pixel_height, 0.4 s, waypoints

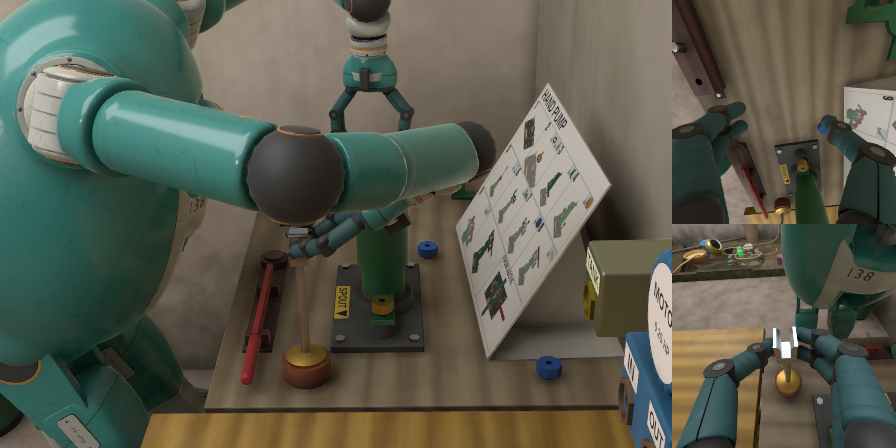R -67 556 1092, -86 51 4, 4 0 100, 16, tips 0 -15 145, 12 18 146, -12 18 146. L 35 595 1545, 1 100 1, 96 0 -27, 83, tips 0 51 145, 12 -50 146, -12 -49 147. Base. Camera 757, -2 44 90, 100 4 0

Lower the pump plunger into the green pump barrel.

R301226223500505500485t500529484i500476490m500476489 L371138163500500500501t500500500i500500500m500500500 B500500500
